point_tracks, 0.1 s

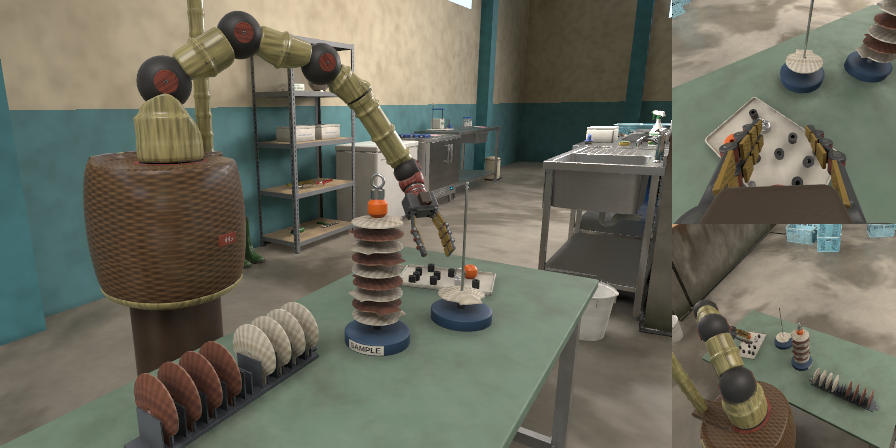R 281 69 1358, 22 84 -49, -95 7 -30, 69. Base. Camera 490, -2 -97 -24
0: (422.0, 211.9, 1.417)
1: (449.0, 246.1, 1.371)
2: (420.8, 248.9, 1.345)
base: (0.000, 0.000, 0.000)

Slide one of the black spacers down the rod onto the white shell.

0: (422.2, 210.3, 1.440)
1: (442.9, 244.4, 1.389)
2: (427.2, 246.0, 1.374)
